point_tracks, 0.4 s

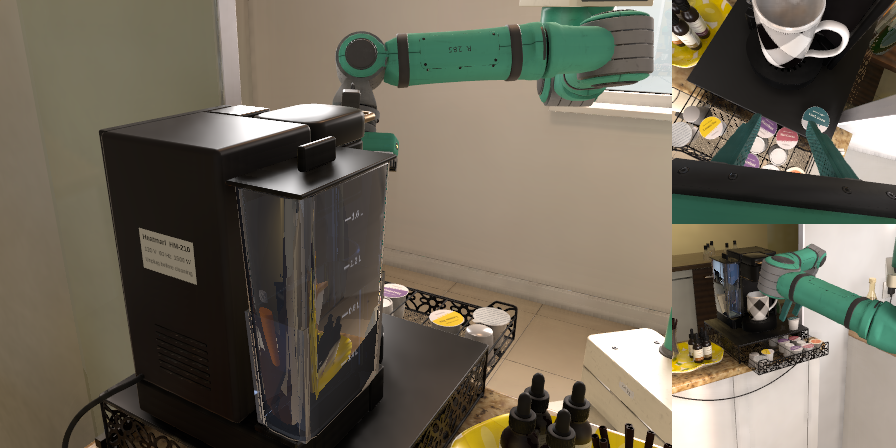R 9 34 861, -10 99 -7, -96 -8 26, 72. Camera 490, -1 -94 -35
0: (349.5, 164.3, 0.869)
1: (372.0, 249.3, 0.849)
2: (310.8, 243.4, 0.873)

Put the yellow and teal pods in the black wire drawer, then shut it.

0: (321.9, 164.5, 0.875)
1: (333.8, 250.4, 0.851)
2: (279.5, 239.6, 0.891)
